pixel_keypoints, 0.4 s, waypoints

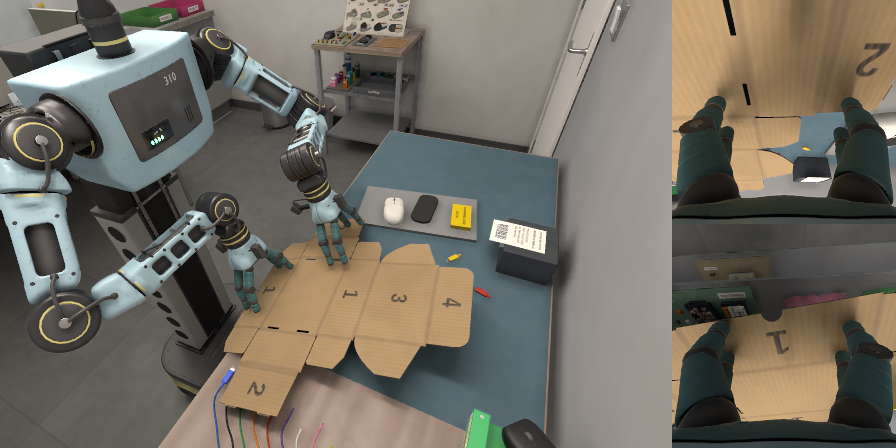R -160 141 836, 37 78 50, 47 -62 63, 112, tips 18 -63 132, 19 67 130, -19 67 131, -19 -66 131. L 23 37 852, 43 75 50, 32 -65 69, 112, tips 18 66 131, 19 -67 131, -19 -66 131, -19 66 131. Base. Camera 1467, -6 -74 -67

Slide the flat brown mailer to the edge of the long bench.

R416535476414620499446562494t501500500i500497501m500498501r500500500 L485463500515496497500549503t500500500i500501500m500500500 B500500500
